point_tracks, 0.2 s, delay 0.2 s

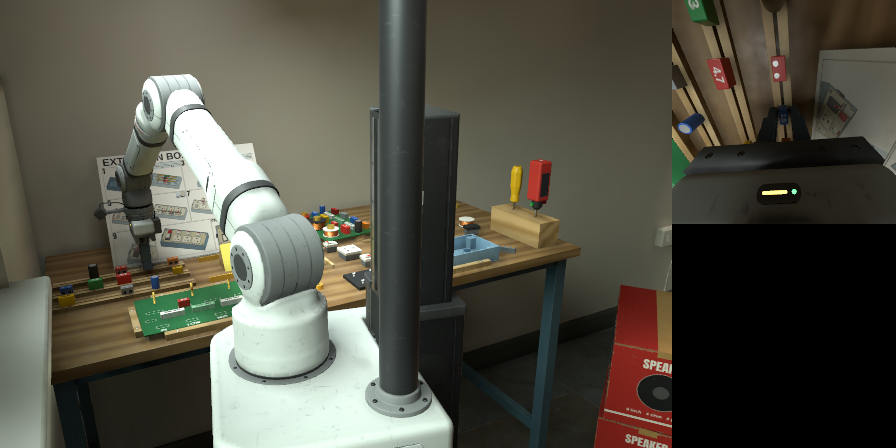R -473 99 1404, 3 95 31, -44 -26 86, 18. Base. Camera 544, -2 -95 -31
0: (139.1, 216.7, 1.367)
1: (147.0, 265.1, 1.388)
2: (144.6, 260.2, 1.420)
base: (0.000, 0.000, 0.000)

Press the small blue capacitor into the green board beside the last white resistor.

0: (138.9, 215.6, 1.366)
1: (146.2, 262.8, 1.394)
2: (145.0, 260.2, 1.412)
